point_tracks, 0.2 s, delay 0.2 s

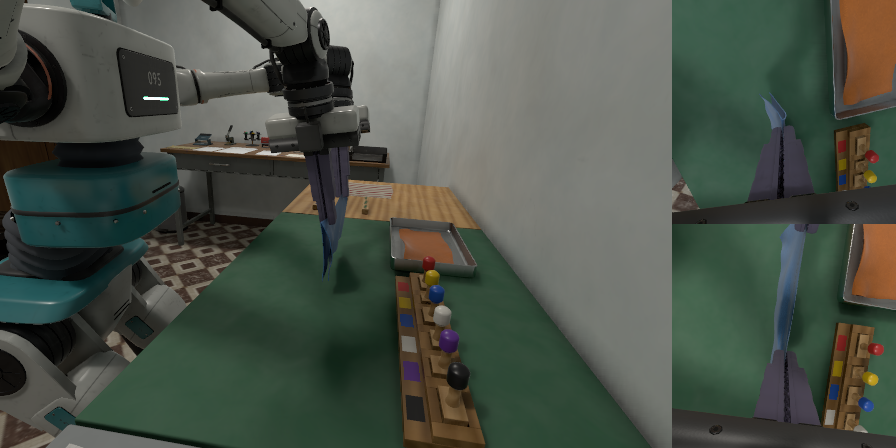R -14 -14 552, 13 87 47, 98 -5 -17, 2. L 13 -68 705, 7 99 13, 98 -5 -18, 2. Base. Camera 1094, 5 -94 -34
0: (315.6, 143.0, 0.495)
1: (320.2, 214.8, 0.554)
2: (333.4, 214.1, 0.550)
10: (337.3, 132.3, 0.690)
11: (346.6, 190.2, 0.703)
12: (336.2, 190.9, 0.707)
base: (0.000, 0.000, 0.000)

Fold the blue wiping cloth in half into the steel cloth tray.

0: (362.3, 140.2, 0.535)
1: (377.3, 205.9, 0.590)
2: (388.4, 202.7, 0.586)
10: (369.5, 130.4, 0.731)
11: (388.6, 182.0, 0.739)
12: (379.7, 184.6, 0.744)
